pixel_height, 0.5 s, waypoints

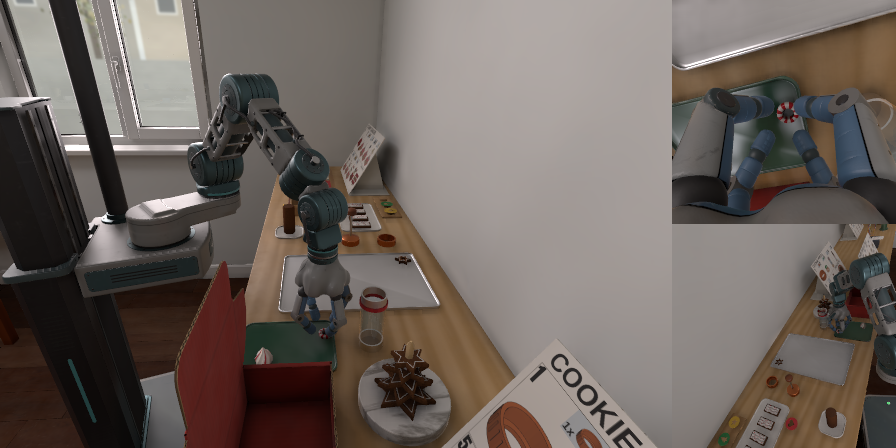R -20 499 586, 0 100 0, 58 0 -82, 37, tips 0 -28 158, 28 0 158, 0 28 157, -28 0 157. Base. Camera 540, 1 42 91, 100 -2 0

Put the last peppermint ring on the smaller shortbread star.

R319326022500500500499i500500500m500500500r500500500 B500500500
